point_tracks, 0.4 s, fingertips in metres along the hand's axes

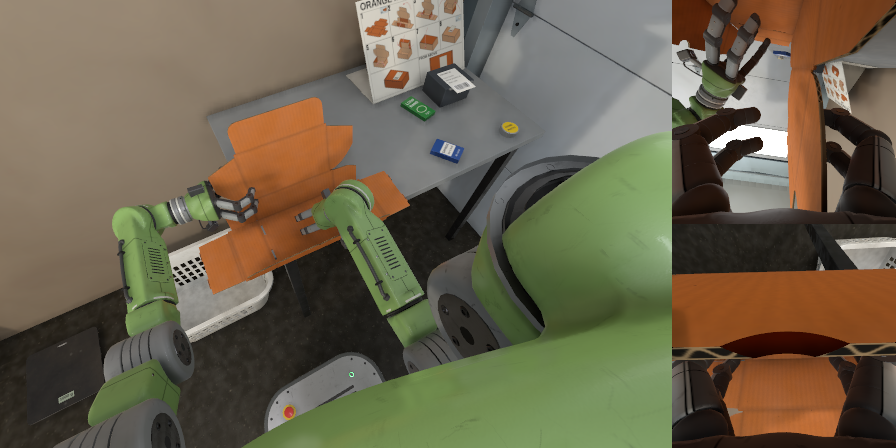R -34 -23 819, -24 5 97, -89 39 -24, 113, tips 19 -64 146, 18 65 146, -18 64 147, -18 -63 147. L -194 -88 720, 89 -35 28, -45 -69 56, 45, tips 19 30 131, 18 -31 130, -18 -31 131, -18 31 130. Base. Camera 1519, 0 -51 -86
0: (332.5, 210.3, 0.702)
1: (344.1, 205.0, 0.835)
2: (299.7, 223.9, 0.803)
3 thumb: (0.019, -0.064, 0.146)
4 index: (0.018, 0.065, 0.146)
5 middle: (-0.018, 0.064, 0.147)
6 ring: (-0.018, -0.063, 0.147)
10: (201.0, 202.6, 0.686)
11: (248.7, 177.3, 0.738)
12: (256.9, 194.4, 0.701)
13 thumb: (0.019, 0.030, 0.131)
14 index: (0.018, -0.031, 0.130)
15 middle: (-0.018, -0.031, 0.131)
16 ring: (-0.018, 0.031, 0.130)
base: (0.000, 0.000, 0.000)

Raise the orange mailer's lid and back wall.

0: (332.4, 214.5, 0.716)
1: (341.8, 210.0, 0.846)
2: (303.1, 226.7, 0.819)
3 thumb: (0.020, -0.060, 0.148)
4 index: (0.018, 0.062, 0.148)
6 ring: (-0.018, -0.064, 0.147)
10: (196.7, 194.5, 0.699)
11: (244.0, 171.7, 0.756)
12: (251.2, 185.1, 0.712)
13 thumb: (0.019, 0.031, 0.131)
15 middle: (-0.018, -0.030, 0.131)
16 ring: (-0.018, 0.030, 0.130)
